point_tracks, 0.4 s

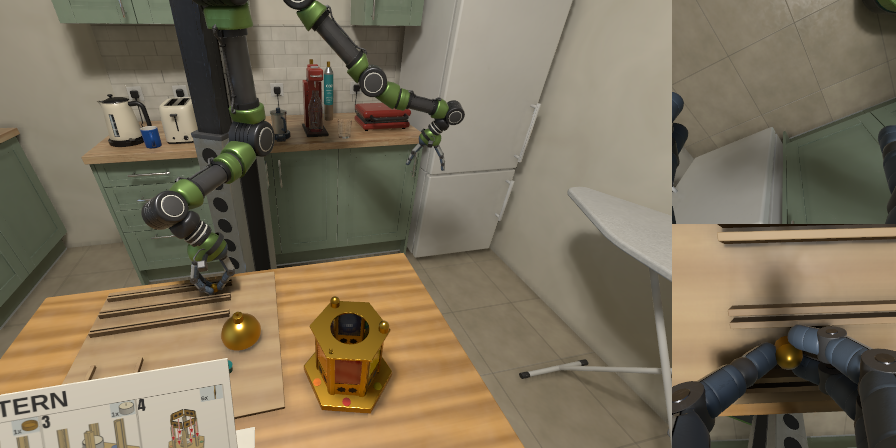R -313 159 824, -3 88 47, -96 11 -25, 7, tips 0 -12 144, 12 11 146, -12 12 146. L 390 -260 1386, -1 84 54, -95 -18 26, 126, tips 0 75 145, 12 -74 147, -12 -74 147. Base. Camera 1484, 1 -84 -54
0: (206.3, 245.3, 0.767)
1: (219.4, 283.8, 0.827)
2: (208.5, 285.5, 0.820)
3: (0.000, -0.012, 0.144)
4: (0.012, 0.011, 0.146)
5: (-0.012, 0.012, 0.146)
10: (429.3, 135.9, 1.321)
11: (407.7, 161.0, 1.405)
12: (442.0, 165.4, 1.367)
13: (0.000, 0.075, 0.145)
14: (0.012, -0.074, 0.147)
15: (-0.012, -0.074, 0.147)
base: (0.000, 0.000, 0.000)

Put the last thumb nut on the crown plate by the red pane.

0: (196.9, 249.2, 0.697)
1: (199.9, 300.7, 0.719)
2: (192.0, 303.2, 0.702)
3: (0.000, 0.001, 0.138)
4: (0.012, 0.000, 0.141)
5: (-0.012, -0.001, 0.141)
10: (429.3, 136.0, 1.321)
11: (407.7, 161.0, 1.406)
12: (442.0, 165.4, 1.368)
